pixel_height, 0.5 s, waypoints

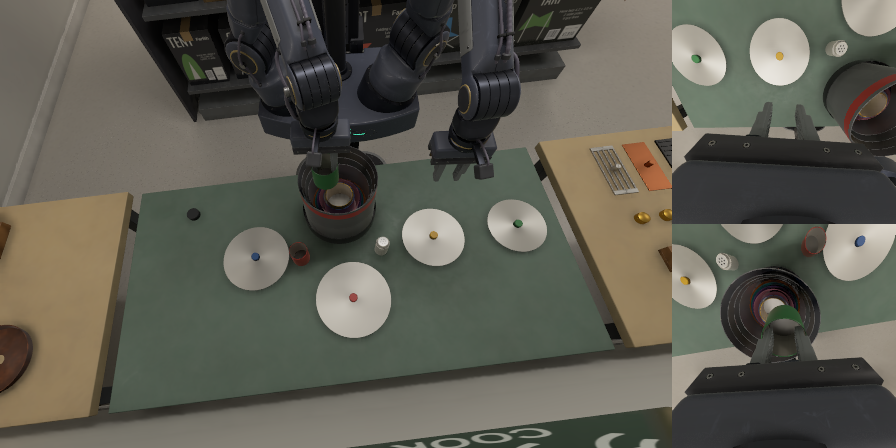R -50 578 393, 0 100 0, -100 0 -2, 30. L 219 595 373, 0 100 0, -100 0 -1, 33. Base. Camera 831, -4 92 40, 100 4 0

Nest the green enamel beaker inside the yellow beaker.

R328166238500500500503 L446174237500500500500 B500500500
